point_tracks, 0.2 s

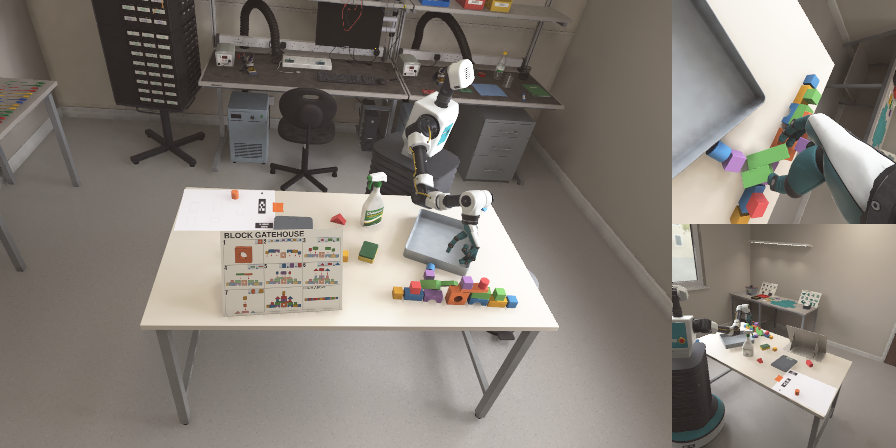R 458 119 1679, -63 74 24, 77 62 10, 50, tips 15 14 124, 24 80 125, 6 80 125, -10 40 66, -21 39 60. Base. Camera 1256, 10 -77 -63
0: (477.1, 231.1, 1.650)
1: (448.0, 248.6, 1.676)
2: (461.7, 259.9, 1.683)
3: (0.015, 0.014, 0.124)
4: (0.024, 0.080, 0.125)
5: (0.006, 0.080, 0.125)
6: (-0.010, 0.040, 0.066)
7: (-0.021, 0.039, 0.060)
base: (0.000, 0.000, 0.000)

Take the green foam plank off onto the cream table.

0: (474.5, 232.4, 1.660)
1: (447.1, 251.6, 1.672)
2: (460.4, 261.6, 1.690)
4: (0.024, 0.080, 0.126)
base: (0.000, 0.000, 0.001)
